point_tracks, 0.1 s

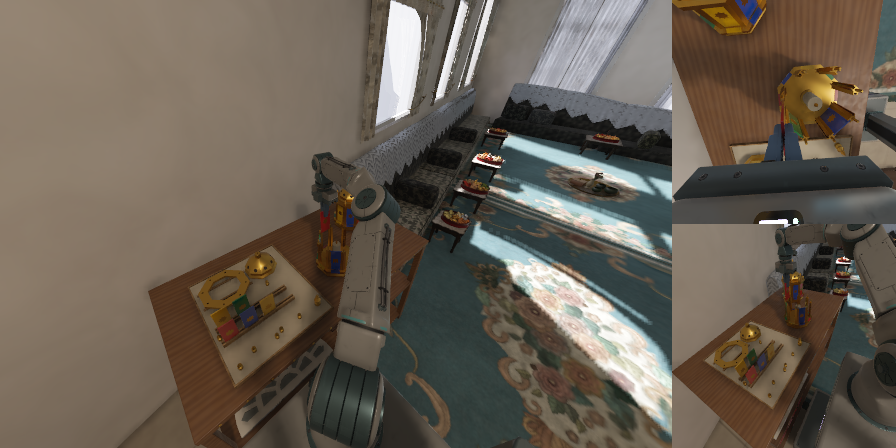R -47 -45 952, -1 79 61, 68 46 -58, 3. Base. Camera 795, 1 -79 -61
0: (323.2, 187.2, 0.878)
1: (322.2, 211.2, 0.959)
2: (325.6, 213.5, 0.945)
base: (0.000, 0.000, 0.000)

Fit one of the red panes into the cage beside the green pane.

0: (323.3, 188.4, 0.882)
1: (322.4, 212.3, 0.962)
2: (325.5, 214.3, 0.950)
